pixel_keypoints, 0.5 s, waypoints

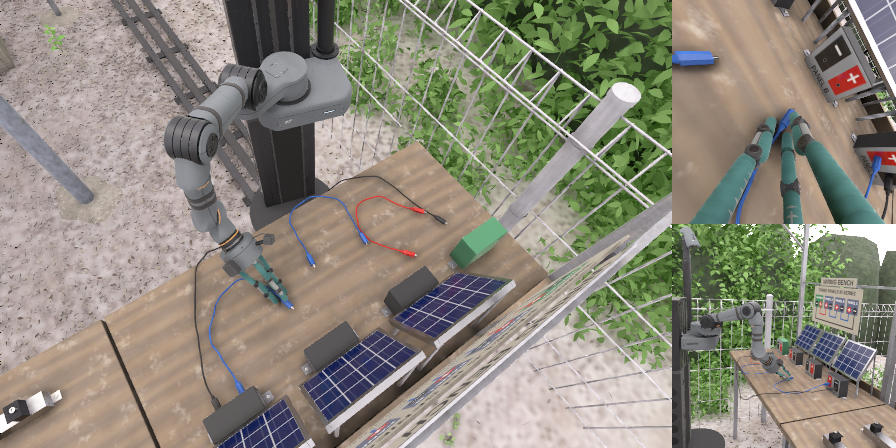R -158 200 1099, 56 75 36, 54 0 -84, 27. Base. Camera 1093, 4 -47 -88

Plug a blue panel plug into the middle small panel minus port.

R418560503442604494445606514 B500500500
